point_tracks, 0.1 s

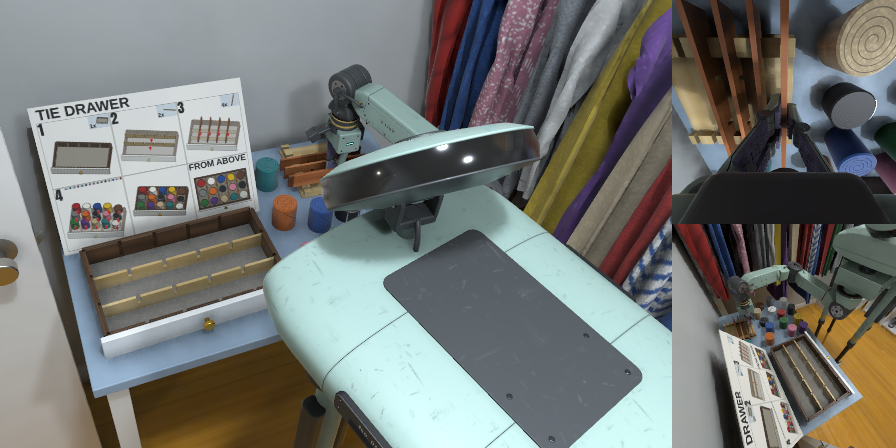R 0 -122 1519, -12 69 71, 37 70 -61, 5. Base. Camera 1056, 12 -69 -72
0: (341.5, 131.1, 1.433)
1: (333.1, 168.0, 1.526)
2: (337.0, 174.9, 1.511)
base: (0.000, 0.000, 0.000)

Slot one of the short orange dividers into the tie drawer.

0: (343.2, 120.4, 1.395)
1: (335.1, 159.5, 1.487)
2: (337.9, 165.2, 1.474)
